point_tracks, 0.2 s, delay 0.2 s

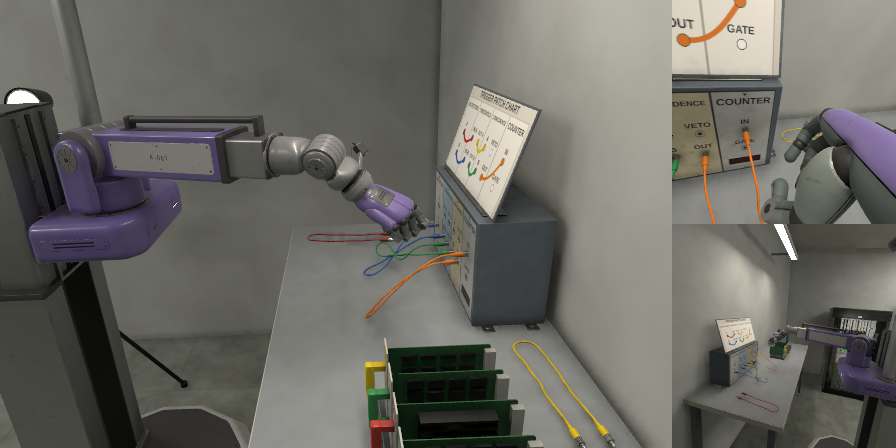R 139 19 972, 31 66 68, 82 17 -54, 7, tips 18 30 104, 18 66 105, 6 36 86, -8 31 78, -18 32 70. Base. Camera 589, -5 -93 -37
0: (390.7, 189.9, 0.890)
1: (398.8, 231.2, 0.979)
2: (410.7, 233.7, 0.965)
3: (0.018, 0.030, 0.104)
4: (0.018, 0.066, 0.105)
5: (0.006, 0.036, 0.086)
6: (-0.008, 0.031, 0.078)
7: (-0.018, 0.032, 0.070)
base: (0.000, 0.000, 0.000)

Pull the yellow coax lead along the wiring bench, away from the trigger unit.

0: (391.2, 190.8, 0.888)
1: (399.3, 232.1, 0.977)
2: (411.2, 234.6, 0.963)
5: (0.006, 0.036, 0.087)
6: (-0.008, 0.031, 0.077)
7: (-0.018, 0.033, 0.071)
base: (0.022, -0.076, 0.002)
